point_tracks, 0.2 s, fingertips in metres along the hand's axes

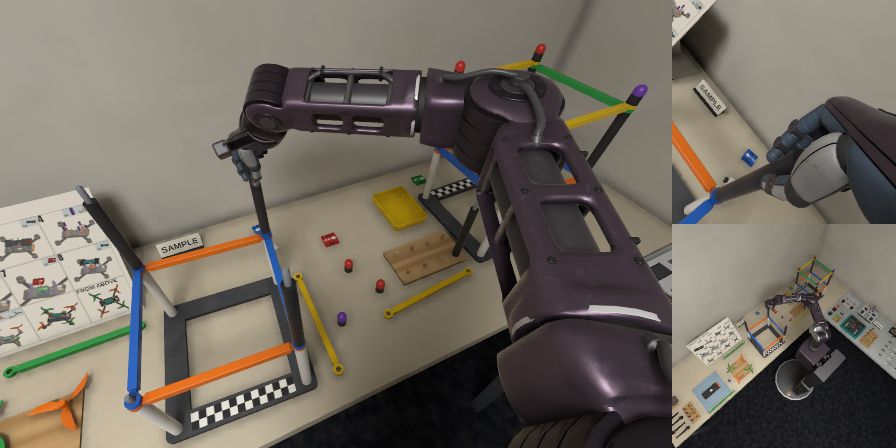R -150 -84 583, -1 68 73, -63 -58 53, 12, tips 13 24 104, 20 46 105, 5 51 105, -8 36 47, -17 34 44. Base. Head -23 47. Camera 1480, 0 -68 -73
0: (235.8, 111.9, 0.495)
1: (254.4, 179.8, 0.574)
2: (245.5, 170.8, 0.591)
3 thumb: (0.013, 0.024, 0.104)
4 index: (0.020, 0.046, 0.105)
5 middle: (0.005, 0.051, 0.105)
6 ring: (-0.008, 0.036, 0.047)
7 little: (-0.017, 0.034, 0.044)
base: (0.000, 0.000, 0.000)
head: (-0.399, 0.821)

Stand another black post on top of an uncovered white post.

0: (237.0, 117.7, 0.502)
1: (253.7, 182.4, 0.584)
2: (248.0, 176.6, 0.595)
3 thumb: (0.014, 0.035, 0.101)
4 index: (0.019, 0.040, 0.102)
5 middle: (0.005, 0.047, 0.103)
head: (-0.399, 0.823)
